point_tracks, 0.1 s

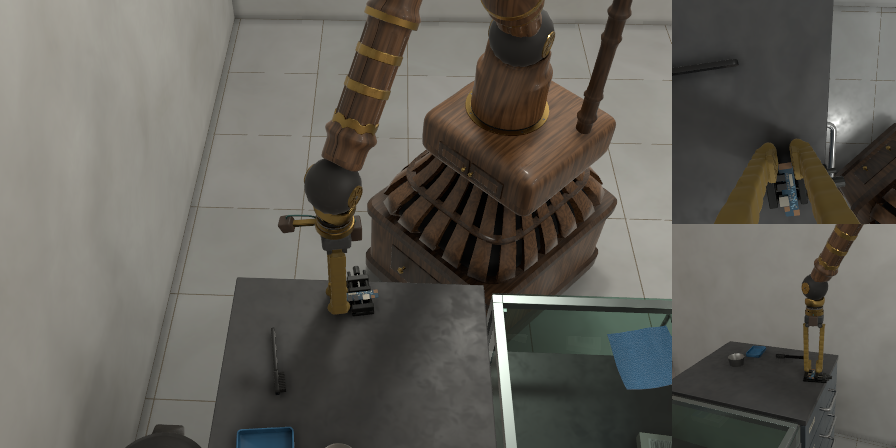R 3 142 1507, 2 64 77, -11 -76 64, 17. Camera 1281, -2 -64 -77
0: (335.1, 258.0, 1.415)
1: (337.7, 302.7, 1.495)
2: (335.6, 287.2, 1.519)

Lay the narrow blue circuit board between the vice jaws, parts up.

0: (335.1, 259.7, 1.419)
1: (337.5, 303.2, 1.501)
2: (335.7, 289.8, 1.521)
